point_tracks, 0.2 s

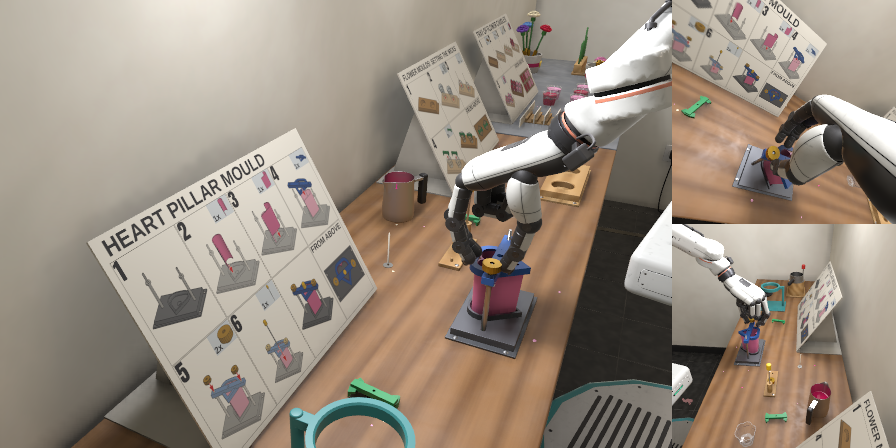R 217 43 843, 1 89 46, -80 -27 54, 31, tips 20 39 177, 33 91 177, 9 92 178, -14 57 93, -31 55 84. Base. Camera 560, 0 -89 -46
0: (497.0, 175.6, 0.787)
1: (504.3, 258.7, 0.829)
2: (470.7, 248.0, 0.856)
3: (0.020, 0.039, 0.177)
4: (0.033, 0.091, 0.177)
5: (0.009, 0.092, 0.178)
6: (-0.014, 0.057, 0.093)
7: (-0.031, 0.055, 0.084)
base: (0.000, 0.000, 0.000)

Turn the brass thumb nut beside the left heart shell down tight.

0: (491.8, 177.3, 0.782)
1: (495.5, 259.6, 0.827)
2: (469.0, 251.0, 0.849)
3: (0.021, 0.041, 0.177)
4: (0.033, 0.092, 0.178)
7: (-0.030, 0.055, 0.085)
